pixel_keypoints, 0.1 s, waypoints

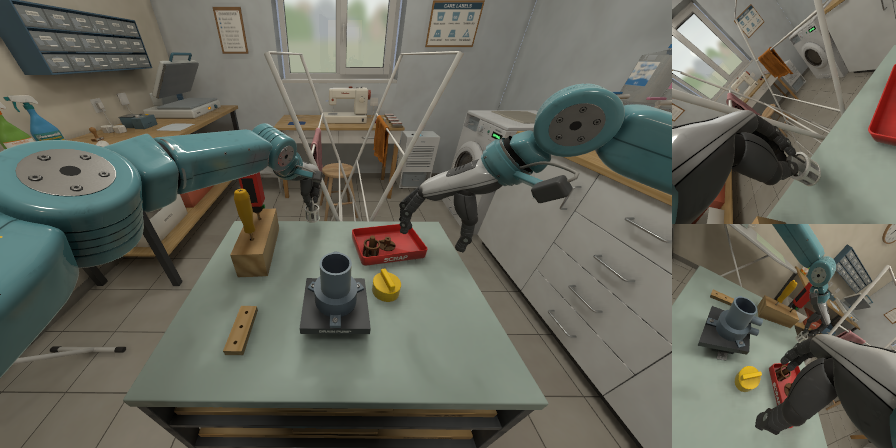R 168 18 415, 0 82 57, -81 -33 48, 78, tips 16 1 124, 23 94 126, 7 94 125. L -69 -63 646, 3 74 67, -27 65 -71, 5, tips 15 -37 124, 24 -58 125, 6 -55 125. Base. Head 0 35. Camera 1283, 0 -82 -57

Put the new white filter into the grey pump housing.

R572460619581562599542526605t500504500i500498500m500497500 L470384367474458386477453379t501492497i499504499m500503498 B500500500 E499501
